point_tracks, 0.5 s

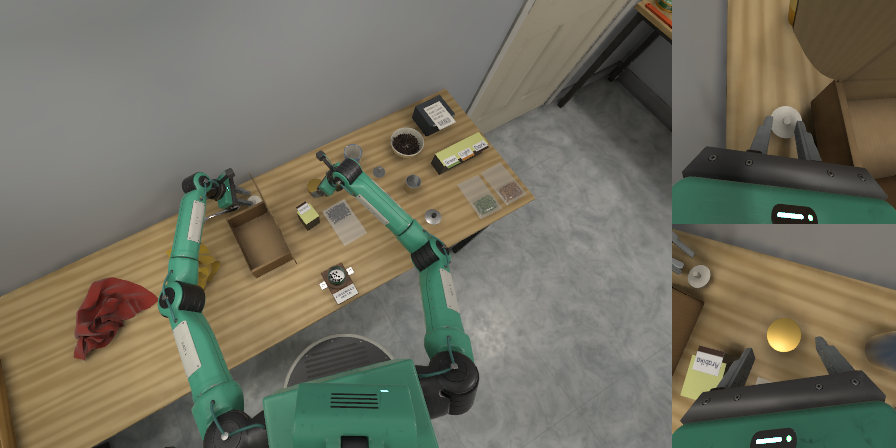R -52 -145 1280, -42 6 90, 53 -80 30, 90. L -326 -96 1296, 58 14 80, 25 90 -34, 33. Base. Camera 1221, 0 -35 -94
0: (334.5, 177.2, 1.171)
1: (312.5, 194.8, 1.263)
2: (328.7, 171.8, 1.296)
10: (219.1, 190.0, 1.200)
11: (247.9, 203.3, 1.287)
12: (245.5, 190.8, 1.305)
base: (0.000, 0.000, 0.000)

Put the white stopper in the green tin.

10: (225.5, 191.2, 1.221)
11: (253.4, 204.3, 1.308)
12: (250.9, 191.9, 1.326)
